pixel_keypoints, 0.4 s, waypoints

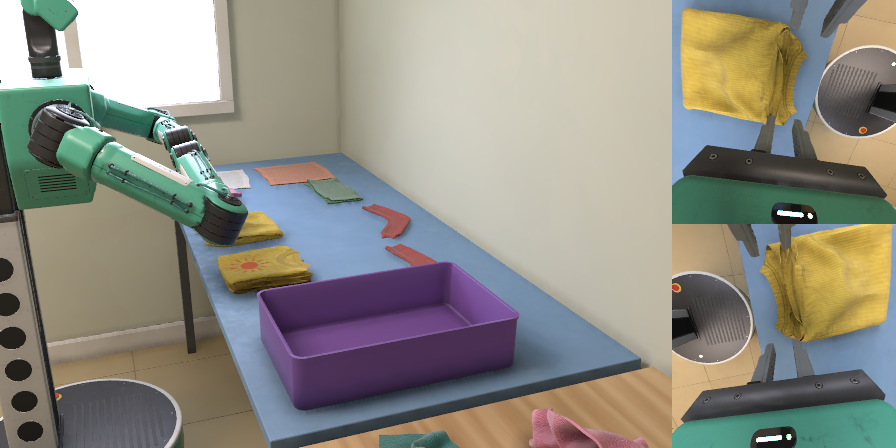R -365 -1 1966, 12 85 51, 92 -29 27, 26. L -408 -45 2083, 22 94 25, -91 29 -31, 26. Base. Camera 740, -2 -94 -34

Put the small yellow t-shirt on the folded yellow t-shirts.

R359437499361496498377489499 L351413498355474498369468498 B500500500
